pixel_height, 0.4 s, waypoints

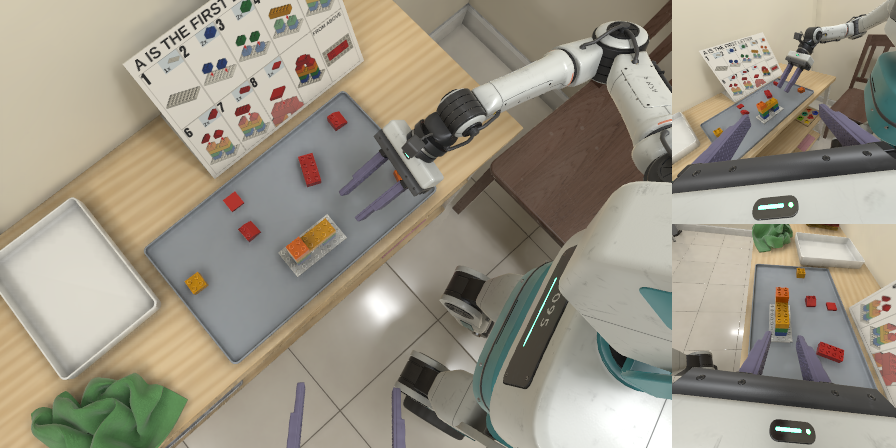R 38 929 260, -63 67 -39, -52 0 85, 46. L 20 786 -73, 6 41 91, 100 -2 -5, 128. Camera 1029, 0 97 23, 100 0 0

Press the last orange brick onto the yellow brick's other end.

R406167065502515497500 L347395243500500500500
